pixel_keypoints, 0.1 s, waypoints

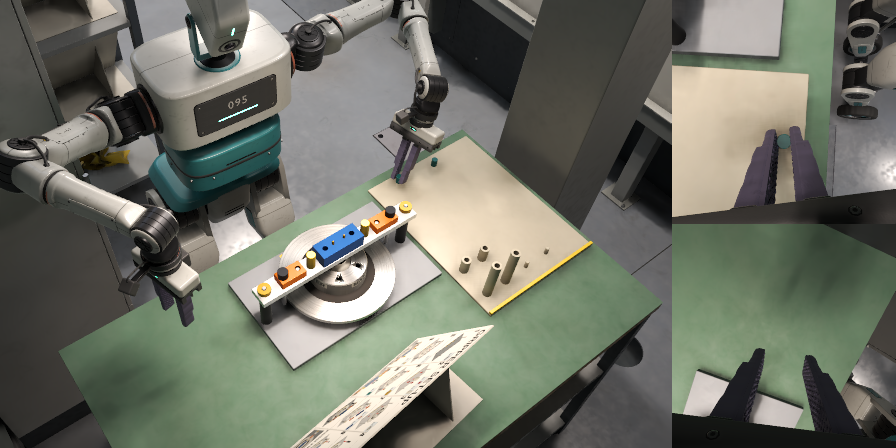R -307 168 1374, -3 61 79, -77 -52 37, 45. L 166 -125 1853, -26 77 58, -76 -53 38, 15. Base. Camera 1414, 3 -61 -79

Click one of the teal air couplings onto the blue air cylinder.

R332577500353642500331614500 L577363489559417488565423491 B500500500
